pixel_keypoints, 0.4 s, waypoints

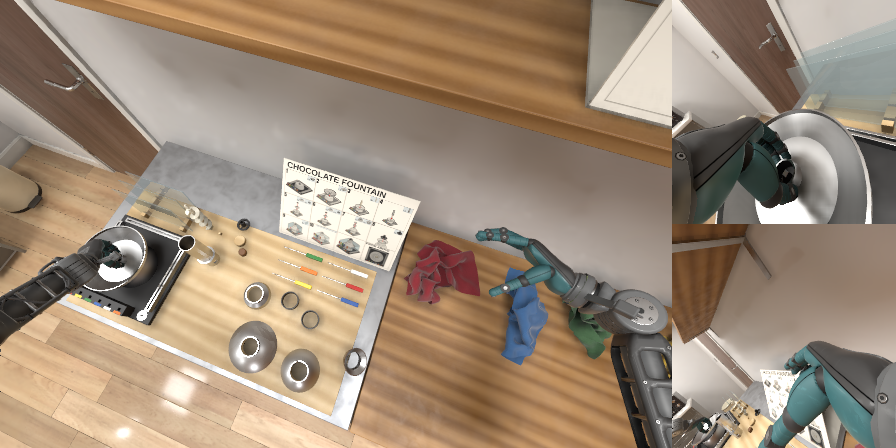R 308 77 572, -94 14 31, -2 -93 36, 96, tips 15 -12 123, 21 106 124, 4 106 125, -13 107 122. L -683 107 886, -1 38 92, 64 72 -29, 33, tips 15 -22 124, 23 -69 125, 6 -70 125, -10 -43 55. Base. Head 0 68. Camera 984, 0 -37 -93

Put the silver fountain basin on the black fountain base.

R721547500t500500500 L253533509285557511280544506t502469489i498516495m500516494r500500500 B500500500 E499500
